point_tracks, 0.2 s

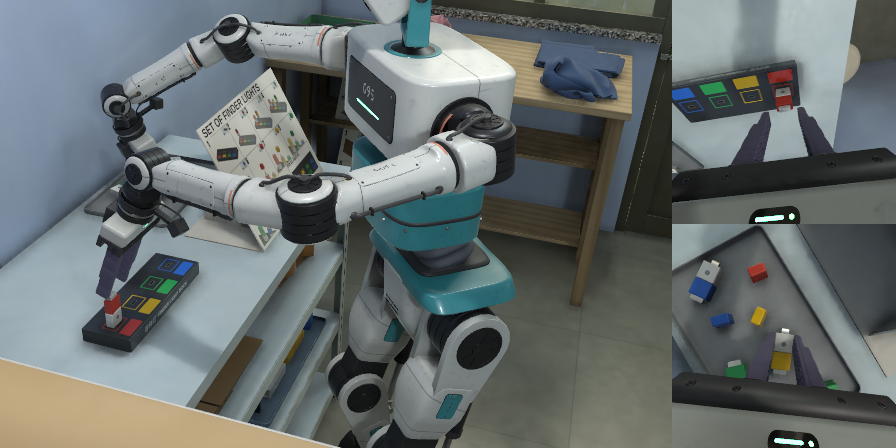R -419 -90 1987, 26 71 66, 57 44 -70, 29. L -397 103 1462, -38 74 56, -33 46 -83, 46. Base. Camera 962, 4 -86 -50
0: (140.7, 147.6, 1.908)
1: (157.3, 181.7, 2.003)
2: (165.8, 189.9, 1.970)
10: (127.7, 231.3, 1.395)
11: (101.5, 290.4, 1.435)
12: (121.8, 271.2, 1.489)
base: (0.000, 0.000, 0.000)

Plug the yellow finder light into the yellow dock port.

0: (139.8, 135.4, 1.892)
1: (157.4, 171.1, 1.984)
2: (164.0, 177.4, 1.958)
10: (136.9, 226.0, 1.382)
11: (108.3, 283.7, 1.426)
12: (133.4, 264.6, 1.481)
